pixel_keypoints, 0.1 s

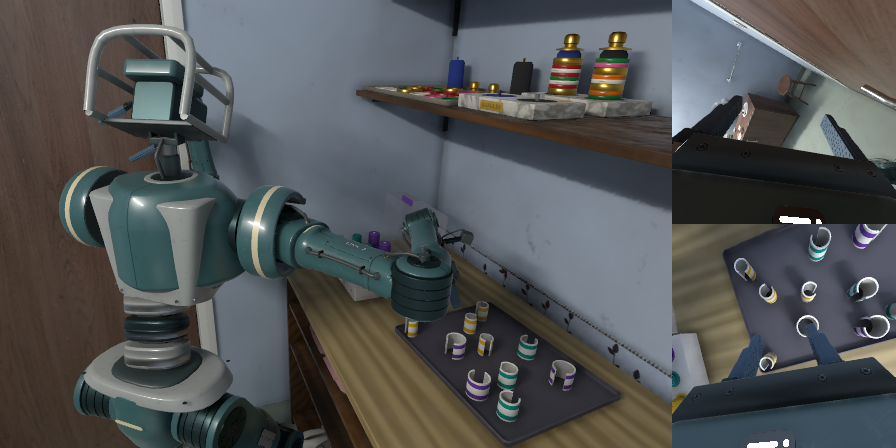R 263 167 1026, 39 80 46, 31 35 -88, 61. L -567 -221 1142, -88 48 -5, 34 68 65, 110. Base. Camera 667, 1 -93 -36

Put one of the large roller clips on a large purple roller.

R605574488610619489629646488 L325341500
